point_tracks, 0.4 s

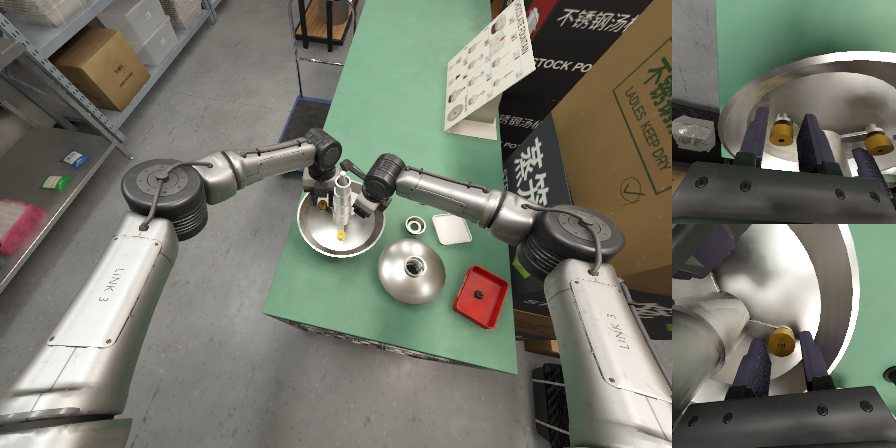R 80 -49 716, -16 32 93, 56 -75 35, 33. L -37 -71 726, -2 60 80, 100 7 -3, 33. Base. Camera 716, 0 -43 -90
0: (376.5, 186.3, 0.604)
1: (358.4, 212.7, 0.707)
2: (368.2, 199.0, 0.725)
10: (320.9, 165.6, 0.630)
11: (331.3, 198.9, 0.725)
12: (312.9, 197.7, 0.727)
base: (0.000, 0.000, 0.000)

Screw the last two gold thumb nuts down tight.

0: (378.5, 180.7, 0.611)
1: (363.3, 212.2, 0.707)
2: (364.6, 195.9, 0.730)
10: (314.0, 166.9, 0.628)
11: (328.4, 195.7, 0.729)
12: (311.2, 202.0, 0.720)
